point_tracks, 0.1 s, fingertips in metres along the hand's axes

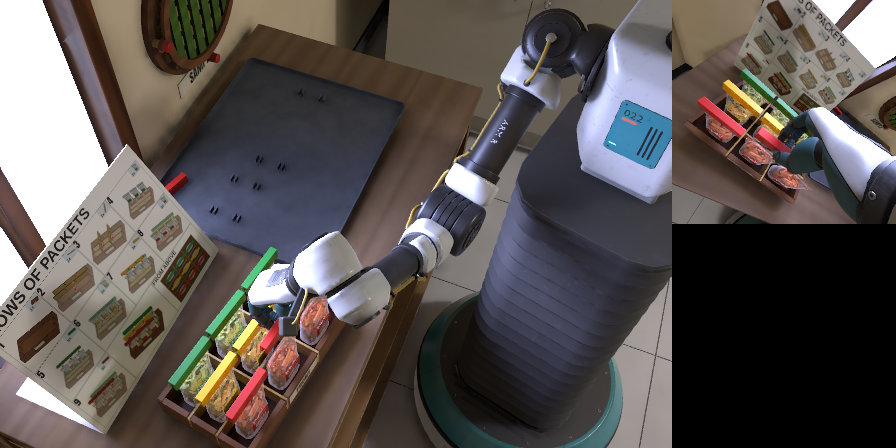R -90 164 1166, 11 64 76, -91 -24 33, 8, tips 17 38 125, 22 62 124, 5 60 121, -10 40 66, -22 39 59. Base. Camera 2044, 0 -58 -82
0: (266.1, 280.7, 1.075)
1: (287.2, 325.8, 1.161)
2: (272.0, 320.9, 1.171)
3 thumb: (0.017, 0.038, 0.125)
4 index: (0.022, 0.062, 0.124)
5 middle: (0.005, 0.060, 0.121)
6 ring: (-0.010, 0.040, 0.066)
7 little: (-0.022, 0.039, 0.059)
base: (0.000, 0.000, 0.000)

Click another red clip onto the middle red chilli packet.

0: (266.2, 281.8, 1.074)
1: (285.3, 326.2, 1.162)
2: (274.1, 322.6, 1.169)
3 thumb: (0.018, 0.064, 0.114)
4 index: (0.021, 0.049, 0.120)
5 middle: (0.005, 0.048, 0.115)
6 ring: (-0.010, 0.040, 0.067)
7 little: (-0.021, 0.039, 0.060)
